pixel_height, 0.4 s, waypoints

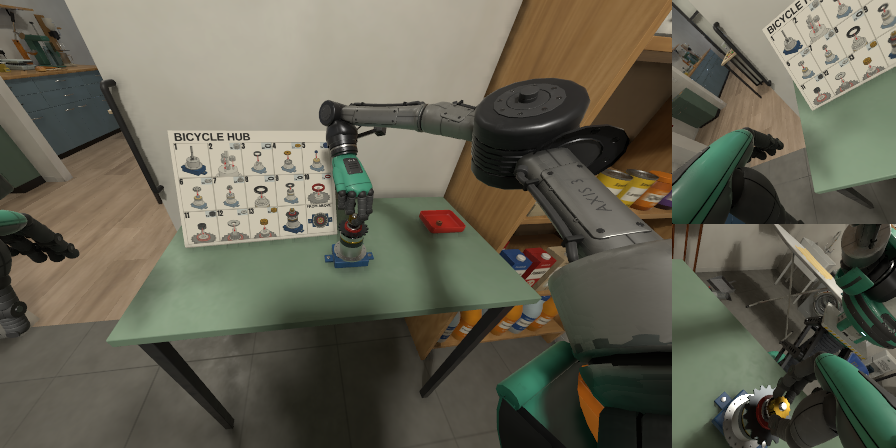R 63 303 430, 0 100 0, 38 0 -93, 18, tips 15 29 124, 24 61 125, 6 63 125, -10 40 63, -21 39 56. L -354 252 178, 0 100 0, 41 0 -91, 96, tips 15 12 123, 21 -106 124, 4 -106 125, -13 -107 122, -28 -104 102. Base. Camera 446, 4 61 79, 100 -6 0

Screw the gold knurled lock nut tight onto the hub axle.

R354215141500596499485t501516495i498492497m500492497r500500495l500500497 L042282194 B500500500
